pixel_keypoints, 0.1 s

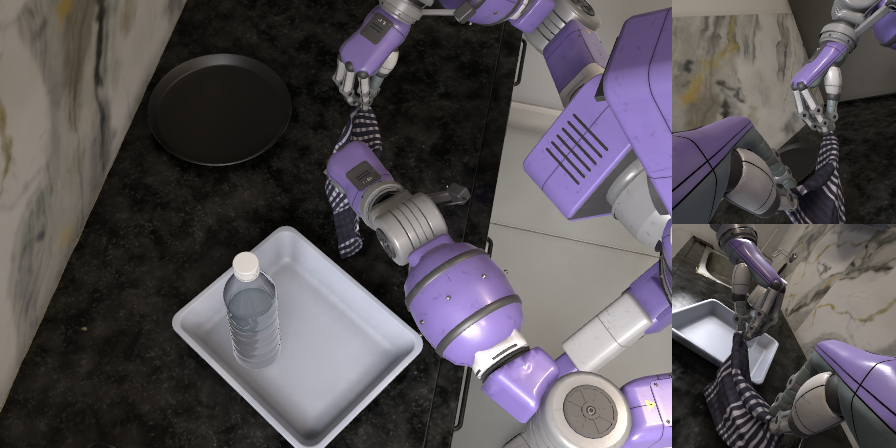R 41 -184 1369, -13 63 77, -70 49 -52, 0, tips 15 37 126, 22 50 126, 4 49 127, -13 47 122. L 32 -66 1296, -5 11 99, 57 82 -7, 0, tips 14 -37 126, 21 -52 126, 4 -50 126, -13 -47 122. Camera 1259, 2 -53 -85

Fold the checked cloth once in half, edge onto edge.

R525195480516289481506297481t501520494i499492496m501493496r500500500 L511391478510418481502401480t502481493i499513495m501506497r500500500
